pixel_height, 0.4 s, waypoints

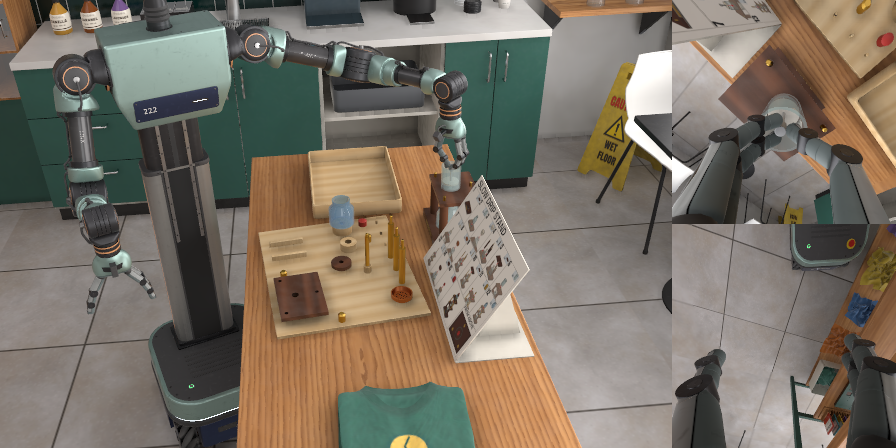R -575 1114 1381, 0 100 0, 91 0 41, 126, tips 0 -75 146, 12 74 147, -12 74 147. L 288 1000 1808, 5 100 -3, -77 5 64, 3, tips 0 11 144, 12 -10 146, -12 -10 146. Base. Camera 1230, -2 55 83, 100 4 0

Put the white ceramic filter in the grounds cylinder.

R120299116500500500500 L450160238500500500514t500508502i500493501m500493501 B500500500
